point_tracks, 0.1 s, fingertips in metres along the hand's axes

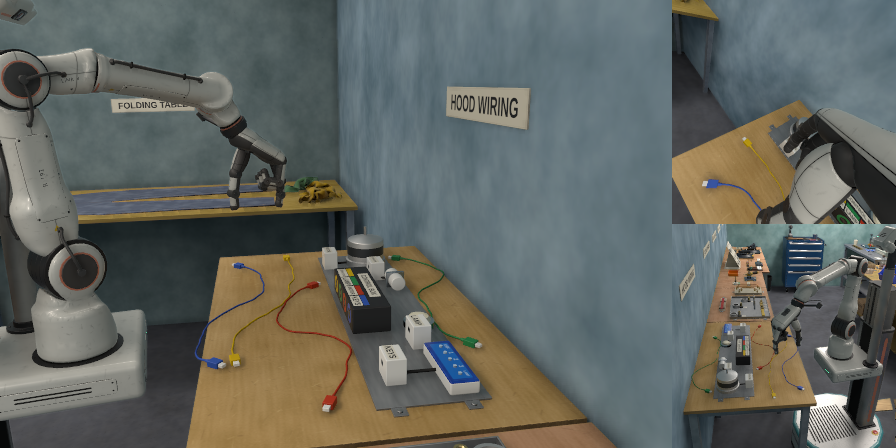R -197 -58 1438, -7 97 24, 84 -7 53, 68, tips 22 4 177, 22 125 178, 9 62 105, -14 57 94, -30 56 84. Base. Camera 483, -2 -97 -24
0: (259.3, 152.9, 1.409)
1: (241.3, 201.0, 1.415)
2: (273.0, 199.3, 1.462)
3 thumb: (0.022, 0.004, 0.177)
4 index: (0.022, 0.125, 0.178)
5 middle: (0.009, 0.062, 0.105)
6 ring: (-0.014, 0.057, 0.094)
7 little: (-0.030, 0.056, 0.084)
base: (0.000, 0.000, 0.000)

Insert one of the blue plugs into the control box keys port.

0: (255.7, 171.9, 1.432)
1: (240.1, 218.8, 1.440)
2: (264.5, 216.4, 1.487)
3 thumb: (0.022, 0.014, 0.177)
4 index: (0.022, 0.114, 0.178)
6 ring: (-0.015, 0.057, 0.094)
7 little: (-0.030, 0.055, 0.085)
